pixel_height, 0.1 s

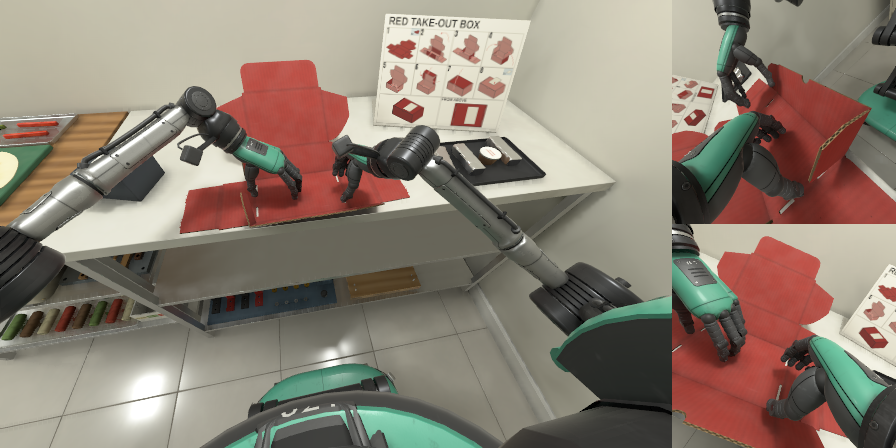R 20 371 401, -34 94 6, -18 -13 97, 62, tips 15 7 124, 21 84 125, 4 85 125, -12 85 122, -27 84 111. L -137 400 395, 1 100 0, -100 1 1, 81, tips 14 3 124, 21 -94 125, 4 -94 125, -12 -94 122, -27 -93 108. Base. Head -11 46. Camera 428, 2 80 61, 100 -2 0

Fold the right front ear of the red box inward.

R355181079490501508499t500501501m500500500r500500500l499503499 L280190029500487500513t501505500i500493500m500493500r500492500l500493497 B500500500 E499500
